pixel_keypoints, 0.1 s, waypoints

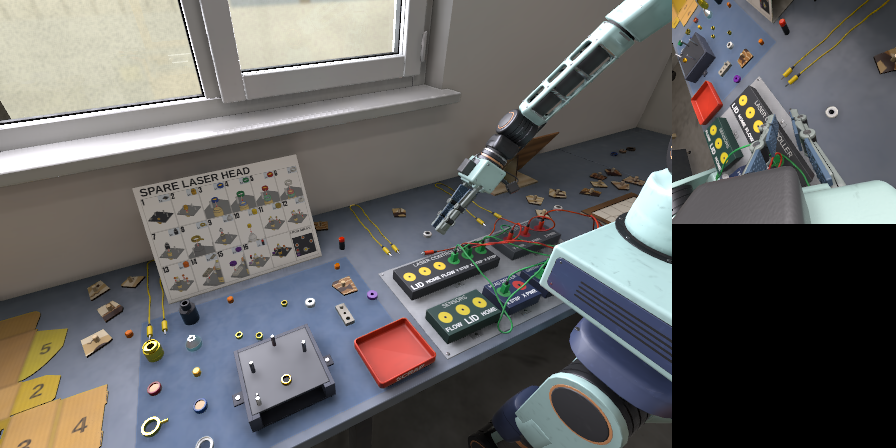R 274 -2 855, -54 80 27, 0 -32 95, 24. Base. Camera 587, -4 -82 -57

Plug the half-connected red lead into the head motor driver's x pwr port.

R632454498603514509597502505 B500500500
